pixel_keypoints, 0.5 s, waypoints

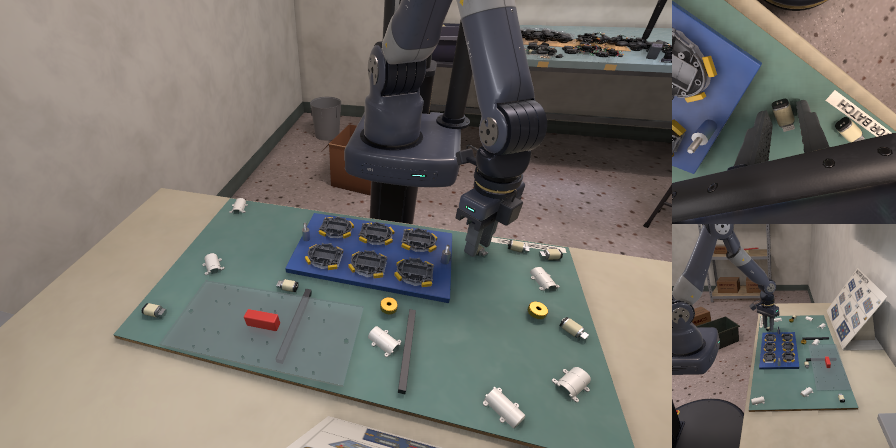R 258 36 650, 4 77 63, 80 -40 44, 30. Base. Camera 476, -3 -77 -63

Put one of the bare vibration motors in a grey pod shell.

R655442494635528505642522485 B500500500
